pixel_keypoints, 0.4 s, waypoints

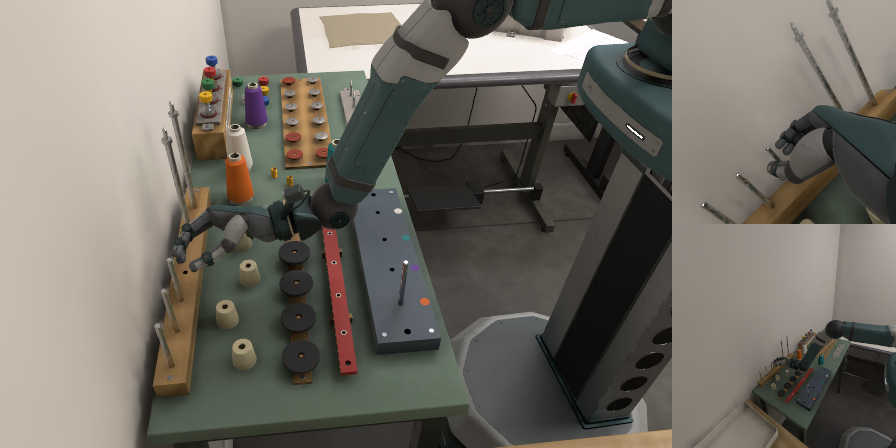R -220 50 794, -62 66 -43, -78 -42 47, 21, tips 15 29 124, 21 64 125, 4 65 125. Base. Camera 1513, 0 -74 -67

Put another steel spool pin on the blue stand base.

R394477494345564494330547492t500500500i501500500m500499500 B500500500
